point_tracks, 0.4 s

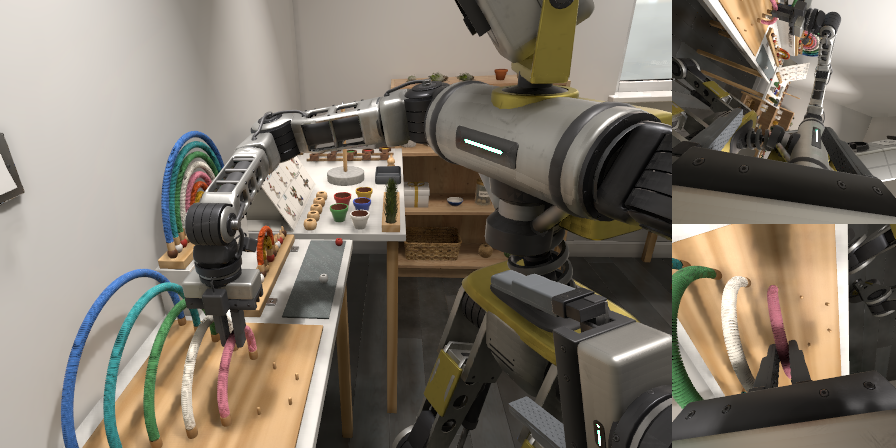R -171 189 735, 6 91 42, 99 0 -13, 15. L 154 105 373, -26 -15 96, -20 -96 -20, 110. Base. Camera 587, -5 -91 -42
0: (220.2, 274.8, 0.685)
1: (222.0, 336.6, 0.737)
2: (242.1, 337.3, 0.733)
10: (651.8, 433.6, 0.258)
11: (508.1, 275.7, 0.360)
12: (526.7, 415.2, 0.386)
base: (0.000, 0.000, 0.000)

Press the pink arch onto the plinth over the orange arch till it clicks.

0: (222.3, 241.9, 0.688)
1: (227.7, 305.8, 0.740)
2: (239.3, 306.2, 0.737)
10: (651.9, 433.3, 0.258)
11: (508.1, 275.6, 0.360)
12: (527.0, 415.0, 0.386)
